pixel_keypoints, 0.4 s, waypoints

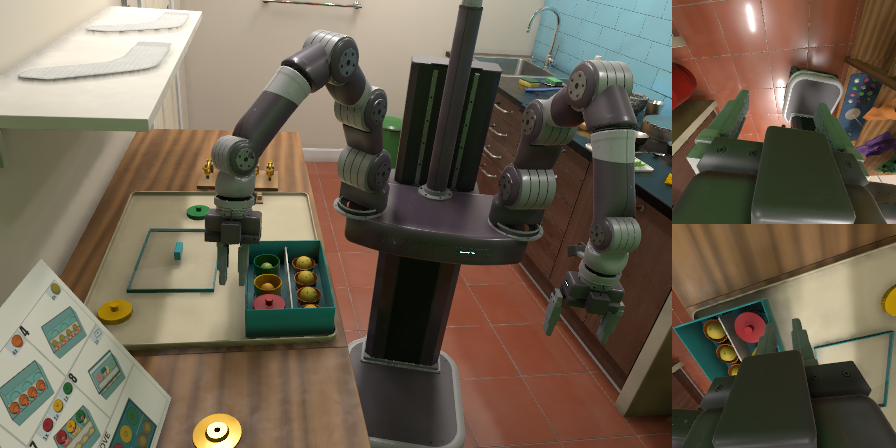R -189 97 950, -7 96 27, -100 -5 -7, 24. L 473 211 1022, -8 86 50, -99 -13 7, 94. Base. Camera 681, 8 -86 -50

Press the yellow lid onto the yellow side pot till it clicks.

R323493514330588505308581515 L756584500 B500500500
